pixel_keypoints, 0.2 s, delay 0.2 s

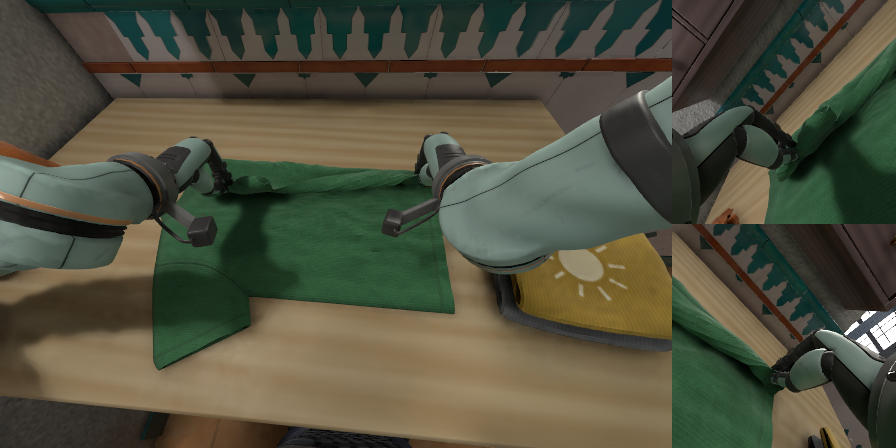R 135 -80 381, 7 11 99, 5 -99 10, 0, tips 13 32 105, 18 43 106, 5 41 105. L -169 -64 366, 6 21 98, -6 98 -21, 0, tips 13 -30 105, 18 -42 106, 3 -40 105. Base. Head 5 30. Camera 1105, -4 -57 -82

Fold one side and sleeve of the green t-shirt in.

R614362516583431508584412511t504533482i497477488m500489494 L329374511386449506388430507t504466482i497522488m501510494 B500500500
